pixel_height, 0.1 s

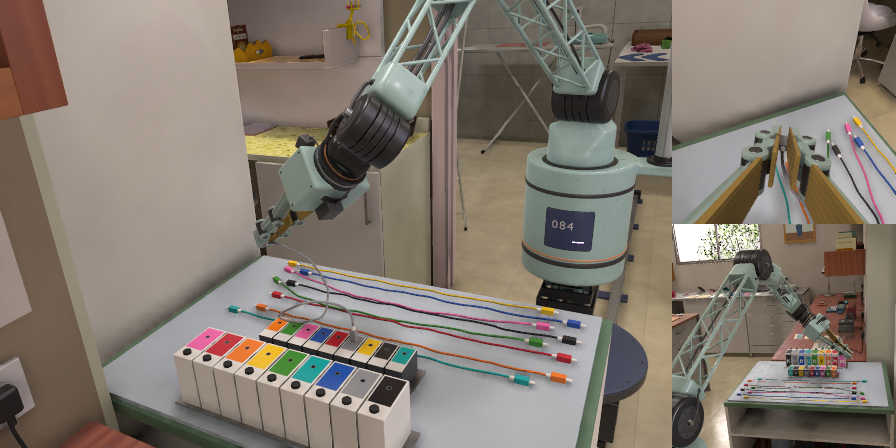R -161 415 996, -60 65 46, 75 25 61, 10. Base. Camera 597, -3 38 93, 100 7 0

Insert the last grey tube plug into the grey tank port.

R273236189484511496490 B500500500
